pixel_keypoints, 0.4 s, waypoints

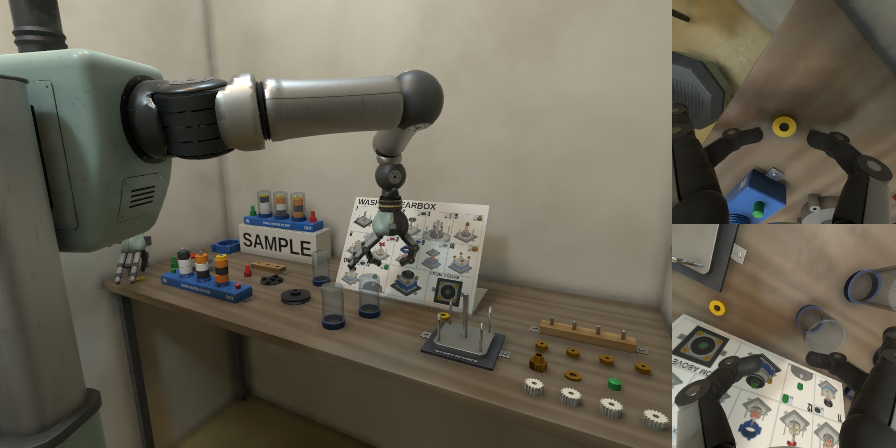R 141 108 1013, 3 98 22, -100 3 0, 46, tips 0 -33 129, 23 103 129, 0 30 131, -23 103 129. L -678 171 1342, 2 98 21, -6 -21 98, 45, tips 0 34 130, 23 -101 130, 0 -29 131, -23 -102 130. Base. Camera 1291, -3 -97 -22

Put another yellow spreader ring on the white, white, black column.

R593502472606573463576570482t500500501i500500500m500500500r500500500 L299522500307569496300576504t500499500i500499499m500498500r500499499 B500500500
